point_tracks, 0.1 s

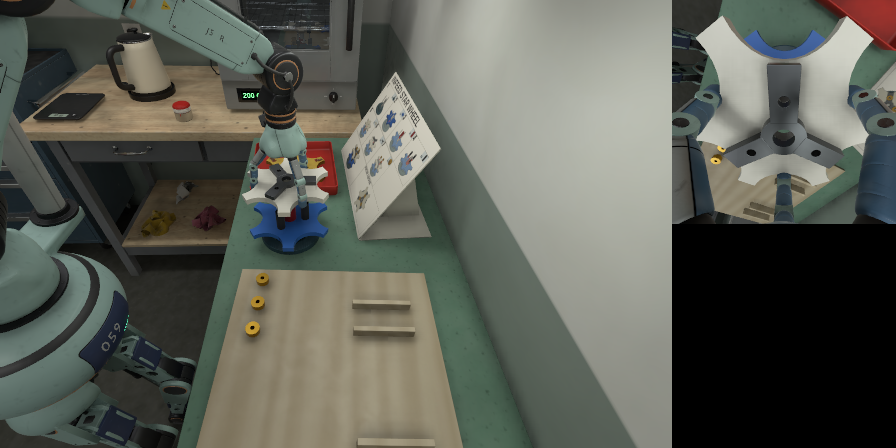R -112 -91 768, -3 72 69, 100 -2 6, 127, tips 0 -72 148, 61 36 148, -62 36 148. Base. Camera 631, 3 -72 -70
0: (281.5, 134.9, 0.685)
1: (252.8, 183.0, 0.764)
2: (318.2, 182.4, 0.772)
3: (0.000, -0.072, 0.148)
4: (0.061, 0.036, 0.148)
5: (-0.062, 0.036, 0.148)
base: (0.000, 0.000, 0.000)

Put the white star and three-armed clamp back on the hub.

0: (281.5, 135.3, 0.686)
1: (256.2, 183.3, 0.765)
2: (315.0, 182.8, 0.772)
3: (0.000, -0.027, 0.146)
4: (0.003, 0.002, 0.138)
5: (-0.003, 0.000, 0.139)
